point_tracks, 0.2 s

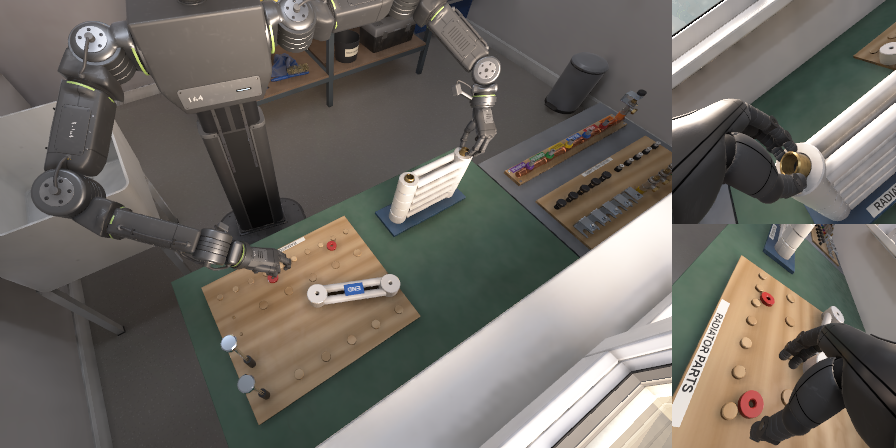R -174 116 861, -1 53 84, 98 -17 11, 65, tips 12 0 105, 20 78 105, 5 78 105, -8 33 56, -17 33 50. L 375 -215 926, -23 60 77, -38 -78 50, 20, tips 13 -21 105, 20 -54 105, 5 -54 105, -8 -33 53, -18 -33 48. Base. Camera 1642, 2 -54 -84
0: (261.4, 245.1, 0.759)
1: (253.7, 269.5, 0.856)
2: (285.7, 263.7, 0.865)
3: (0.012, 0.000, 0.105)
4: (0.020, 0.078, 0.105)
5: (0.005, 0.078, 0.105)
6: (-0.008, 0.033, 0.056)
7: (-0.017, 0.033, 0.050)
10: (491.1, 111.9, 0.834)
11: (461.8, 143.4, 0.936)
12: (469.9, 152.7, 0.916)
13: (0.013, -0.021, 0.105)
14: (0.020, -0.054, 0.105)
15: (0.005, -0.054, 0.105)
16: (-0.008, -0.033, 0.053)
17: (-0.018, -0.033, 0.048)
base: (0.000, 0.000, 0.000)

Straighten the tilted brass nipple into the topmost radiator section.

0: (261.4, 245.1, 0.759)
1: (253.5, 269.5, 0.856)
2: (285.8, 263.6, 0.865)
3: (0.013, 0.000, 0.105)
6: (-0.008, 0.034, 0.055)
10: (492.3, 109.9, 0.829)
11: (464.5, 143.4, 0.928)
12: (469.6, 149.2, 0.915)
13: (0.013, -0.031, 0.102)
14: (0.019, -0.049, 0.104)
15: (0.005, -0.051, 0.105)
16: (-0.008, -0.034, 0.052)
17: (-0.018, -0.033, 0.047)
